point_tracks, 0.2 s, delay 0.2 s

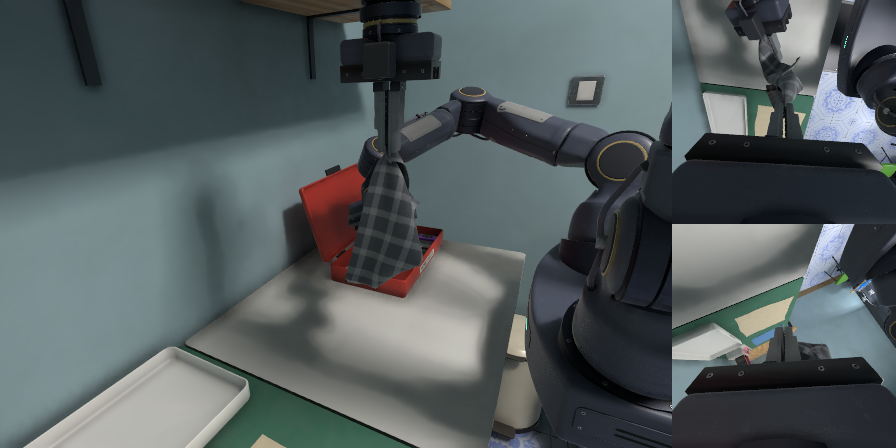R 81 57 602, 0 83 -56, 84 -30 -45, 2. L 68 -105 473, 4 93 36, 89 13 -44, 3. Base. Camera 451, -4 -93 -36
0: (379.7, 199.5, 0.669)
1: (378.6, 259.6, 0.607)
2: (390.7, 256.2, 0.597)
10: (389.1, 37.0, 0.429)
11: (396.8, 141.5, 0.468)
12: (379.7, 140.9, 0.478)
base: (0.000, 0.000, 0.000)

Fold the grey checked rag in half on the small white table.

0: (379.7, 199.5, 0.669)
1: (379.1, 259.5, 0.607)
2: (390.1, 256.3, 0.598)
10: (388.9, 36.9, 0.429)
11: (397.9, 141.5, 0.467)
12: (378.6, 140.8, 0.479)
